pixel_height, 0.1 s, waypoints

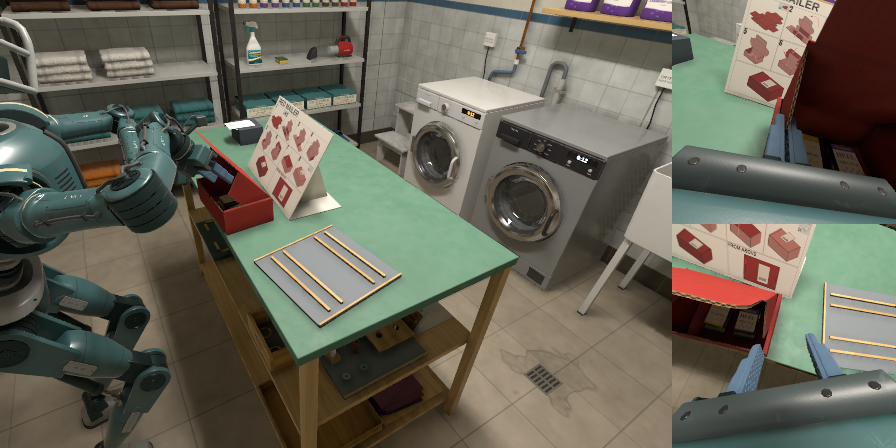R -286 488 902, 49 77 41, 82 -25 -51, 55. L -390 585 1135, 79 22 57, 59 -3 -80, 2. Base. Camera 697, 2 57 82, 100 -4 0

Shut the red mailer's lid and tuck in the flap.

R225155262461451501500 L209169110498499502498 B500500500
